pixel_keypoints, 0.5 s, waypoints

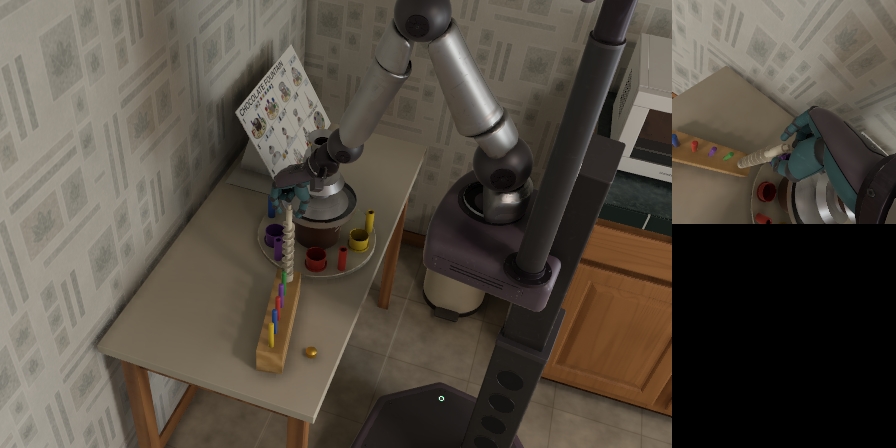R -107 -30 1656, -7 74 67, -95 -25 17, 17, tips 15 24 124, 15 69 126, 6 43 74, -10 40 66, -22 39 59. Base. Camera 1398, 7 -74 -67

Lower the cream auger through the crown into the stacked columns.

R454417500459482501446477500t500504500i500494500m500500500r500500499l500500500
